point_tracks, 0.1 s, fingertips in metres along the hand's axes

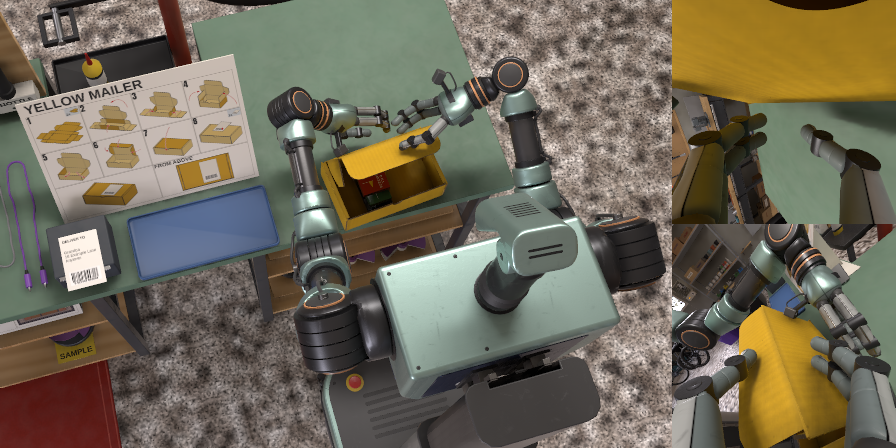R 135 -178 1720, -85 45 27, -6 -59 81, 59, tips 0 -39 145, 12 37 147, -12 38 147. L 82 -205 1852, 73 8 68, -67 28 68, 37, tips 0 27 145, 12 -27 146, -12 -27 146. Base. Camera 2583, 4 -34 -94
0: (456.7, 103.2, 1.687)
1: (405.4, 143.2, 1.688)
2: (400.6, 123.1, 1.752)
3 thumb: (0.000, -0.039, 0.145)
4 index: (0.012, 0.037, 0.147)
5 middle: (-0.012, 0.038, 0.147)
10: (332.3, 117.8, 1.770)
11: (364.0, 131.7, 1.871)
12: (382.8, 122.3, 1.832)
13 thumb: (0.000, 0.027, 0.145)
14 index: (0.012, -0.027, 0.146)
15 middle: (-0.012, -0.027, 0.146)
base: (0.000, 0.000, 0.000)

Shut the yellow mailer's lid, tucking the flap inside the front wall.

0: (455.7, 104.9, 1.693)
1: (405.5, 146.1, 1.695)
2: (398.9, 123.4, 1.755)
3 thumb: (0.000, -0.039, 0.146)
10: (332.4, 118.1, 1.770)
11: (364.1, 131.7, 1.871)
12: (382.8, 122.4, 1.832)
13 thumb: (0.000, 0.027, 0.146)
14 index: (0.012, -0.027, 0.147)
